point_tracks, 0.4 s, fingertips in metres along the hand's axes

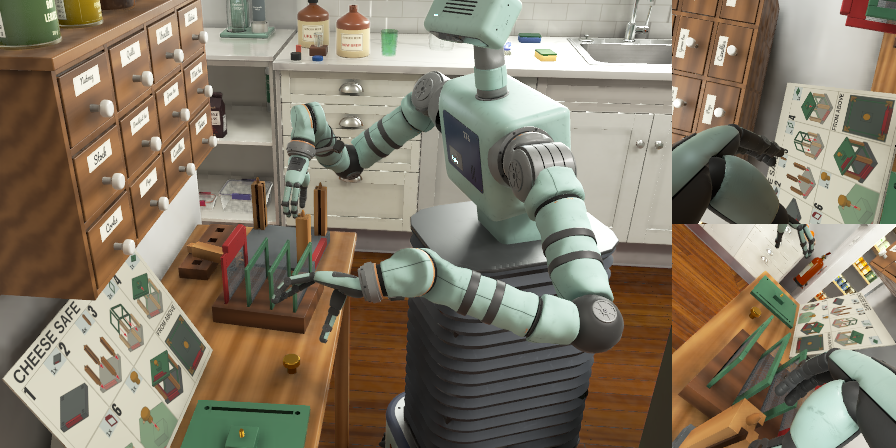R -87 -35 1535, -2 91 42, -33 39 -86, 44, tips 13 11 105, 18 67 105, 3 67 105. L -57 153 1117, -63 77 4, 76 63 -14, 81, tips 13 10 103, 18 -89 104, 3 -90 105. Base. Camera 1583, 0 -89 -45
0: (296.1, 156.6, 1.485)
1: (301.7, 202.1, 1.563)
2: (290.9, 212.6, 1.508)
3 thumb: (0.013, 0.011, 0.105)
4 index: (0.018, 0.067, 0.105)
5 middle: (0.003, 0.067, 0.105)
10: (346.7, 259.6, 1.112)
11: (323.8, 336.3, 1.110)
12: (277.2, 296.4, 1.124)
13 thumb: (0.013, 0.010, 0.103)
14 index: (0.018, -0.089, 0.104)
15 middle: (0.003, -0.090, 0.105)
base: (0.000, 0.000, 0.000)

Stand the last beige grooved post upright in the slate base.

0: (270.6, 162.3, 1.492)
1: (268.7, 203.8, 1.579)
2: (255.4, 214.6, 1.525)
5 middle: (0.004, 0.067, 0.105)
10: (346.6, 259.7, 1.112)
11: (323.6, 336.4, 1.110)
12: (277.1, 296.6, 1.124)
15 middle: (0.003, -0.089, 0.105)
